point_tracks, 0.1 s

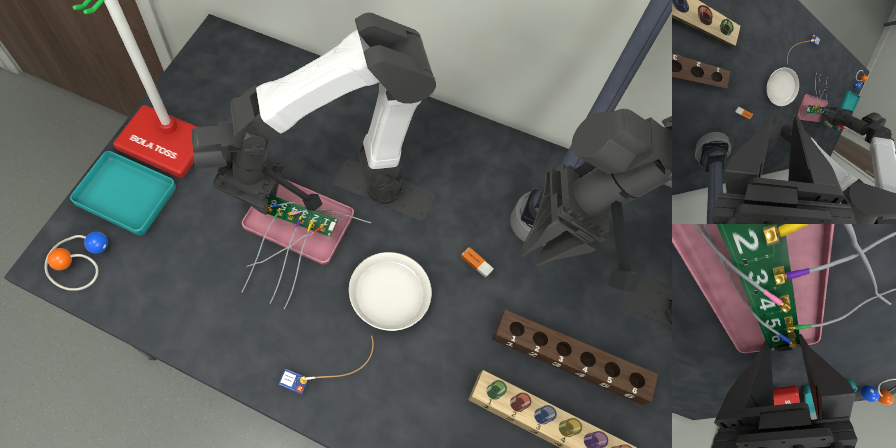R -131 -41 1134, -16 40 90, -37 82 -43, 39. L 272 41 804, -53 45 72, -83 -46 -32, 26. Camera 1048, -1 -44 -90
0: (271.2, 171.8, 1.025)
1: (273.6, 189.3, 1.146)
2: (260.6, 213.9, 1.121)
10: (610.3, 213.0, 0.717)
11: (522.1, 245.8, 0.797)
12: (546.2, 260.6, 0.811)

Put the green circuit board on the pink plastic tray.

0: (270.7, 172.9, 1.032)
1: (272.0, 192.2, 1.150)
2: (261.4, 212.6, 1.130)
10: (610.1, 213.1, 0.717)
11: (521.9, 245.9, 0.797)
12: (546.0, 260.7, 0.812)
